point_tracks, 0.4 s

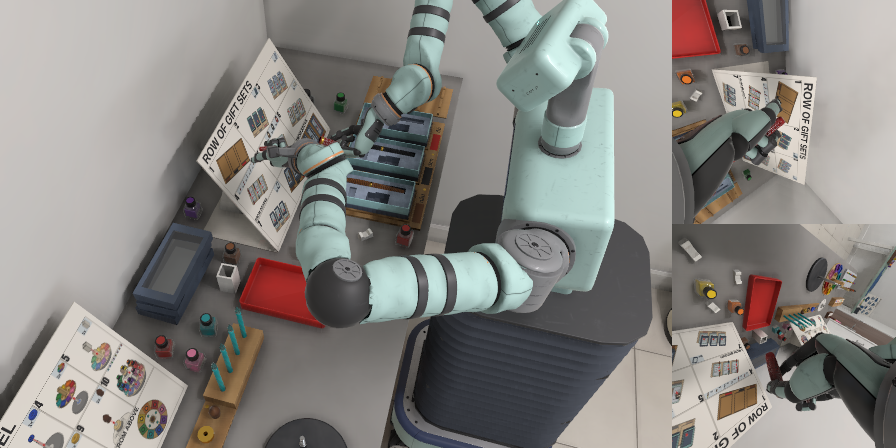R -4 -160 1205, -82 1 57, -16 96 -25, 3, tips 14 28 105, 13 50 105, 6 38 53. L -131 -183 1154, -43 -81 40, 28 -54 -79, 0, tips 45 -84 65, 19 -39 47, 4 -38 45. Base. Camera 1142, 0 -61 -79
0: (385.4, 137.1, 1.137)
1: (333.9, 137.2, 1.208)
2: (332.1, 147.8, 1.203)
3: (0.014, 0.028, 0.105)
4: (0.013, 0.050, 0.105)
5: (0.006, 0.038, 0.053)
10: (291.7, 176.5, 1.106)
11: (267.5, 123.8, 1.146)
12: (265.5, 130.7, 1.162)
13: (0.045, -0.084, 0.065)
14: (0.019, -0.039, 0.047)
15: (0.004, -0.038, 0.045)
base: (0.000, 0.000, 0.000)

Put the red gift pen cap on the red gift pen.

0: (398.6, 142.7, 1.130)
1: (343.2, 146.9, 1.193)
2: (343.6, 156.9, 1.191)
3: (0.015, 0.039, 0.101)
4: (0.015, 0.040, 0.102)
10: (291.1, 174.8, 1.101)
11: (267.0, 124.0, 1.147)
12: (265.1, 131.4, 1.162)
14: (0.019, -0.041, 0.047)
15: (0.004, -0.041, 0.044)
